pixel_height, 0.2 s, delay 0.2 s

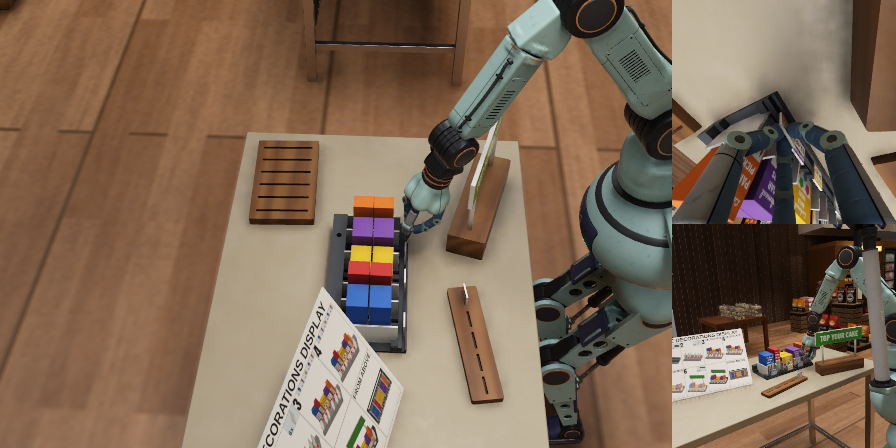R 129 1331 1154, -27 96 2, 42 14 -90, 3, tips 0 -7 146, 9 7 147, -8 4 146. Base. Camera 1389, -2 75 66, 100 2 0

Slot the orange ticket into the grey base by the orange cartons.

R408227049500500501497t500503499i494496496m504499498 B500500500
